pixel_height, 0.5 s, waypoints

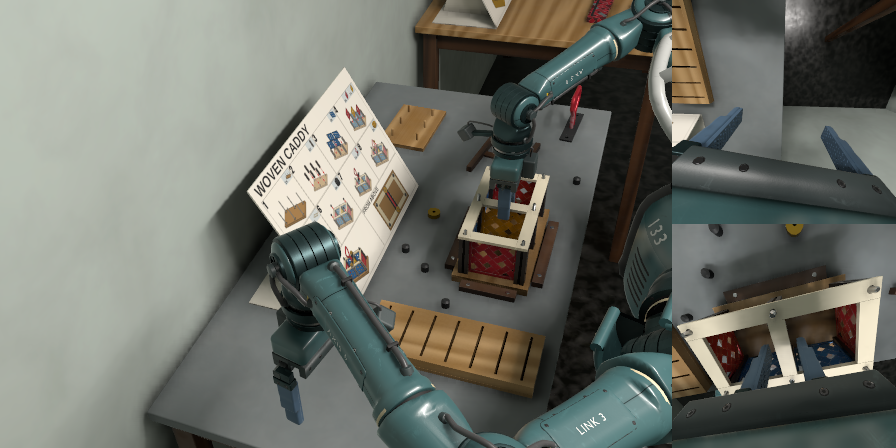R 246 852 1060, 0 100 0, 37 0 93, 36. L -73 739 593, 0 100 0, -55 0 -84, 110. Base. Camera 954, -5 63 77, 100 8 0

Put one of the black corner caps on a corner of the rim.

R496178162500508500496 L321378215
